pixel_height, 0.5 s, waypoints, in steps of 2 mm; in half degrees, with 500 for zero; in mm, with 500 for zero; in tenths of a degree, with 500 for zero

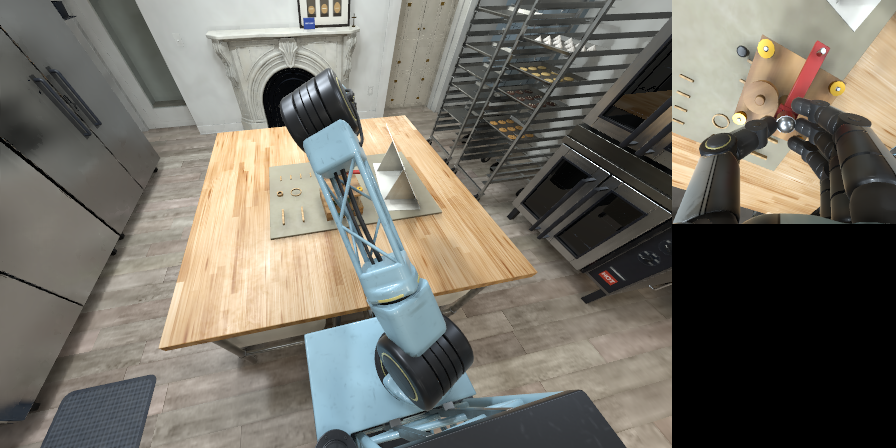R 22 628 855, 0 100 0, 61 0 -79, 22, tips 0 -21 175, 30 18 177, 0 24 178, -30 17 177. Base. Camera 1791, 0 77 64, 100 0 0

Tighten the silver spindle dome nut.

R339166581500488500504t500498500i500502500m500501500r500502500 B500500500
